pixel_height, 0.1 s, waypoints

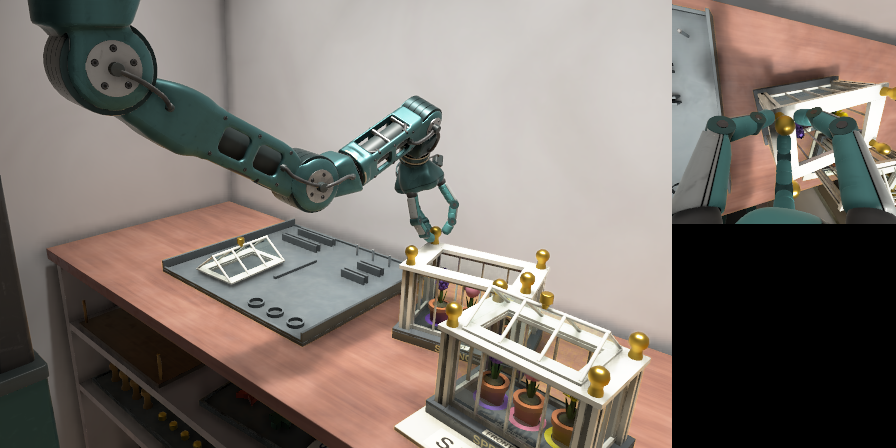R 208 388 1052, 34 93 -9, 36 -22 -91, 27, tips 0 -22 152, 19 11 153, -19 11 153. Base. Camera 573, 1 34 94, 100 -2 0

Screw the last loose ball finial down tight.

R434230185499424500501t500500500i500500500m501499500 B500500500
